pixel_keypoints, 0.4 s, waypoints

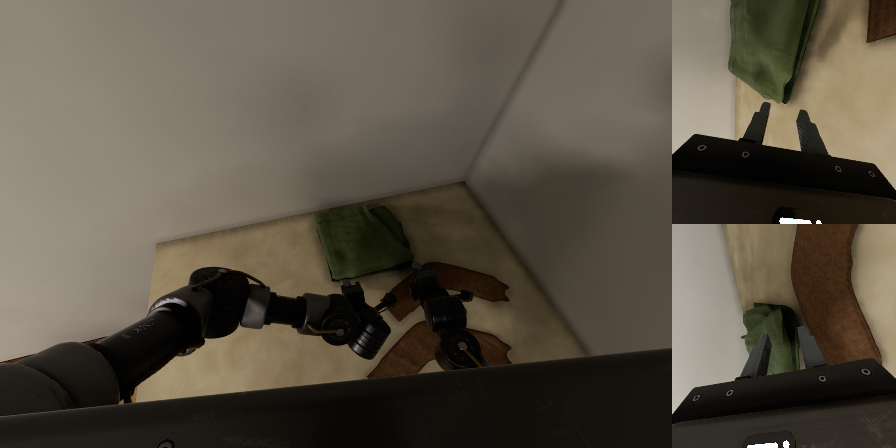R 240 144 810, 1 -26 97, 25 94 25, 39. L 29 187 779, -18 -21 96, 16 96 24, 38. Base. Head -5 55. Camera 1629, 0 -57 -82

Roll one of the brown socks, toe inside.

R593602500579558500582585500 L520630500511611500508583500 B497500491
